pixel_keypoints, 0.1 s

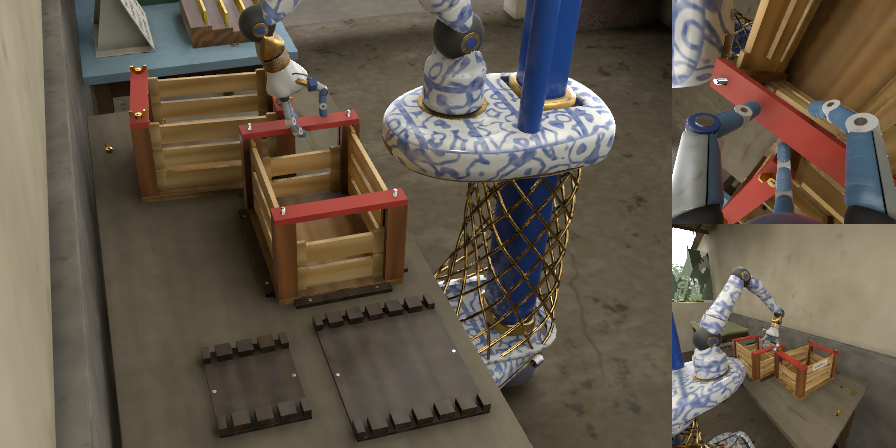R -65 -227 1923, 37 69 63, -90 44 4, 62, tips 0 -39 147, 34 20 147, -34 20 147. Base. Camera 1953, 0 -80 -59

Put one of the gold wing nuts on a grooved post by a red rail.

R446262493483317494454338493t500506500i492495500m508496500
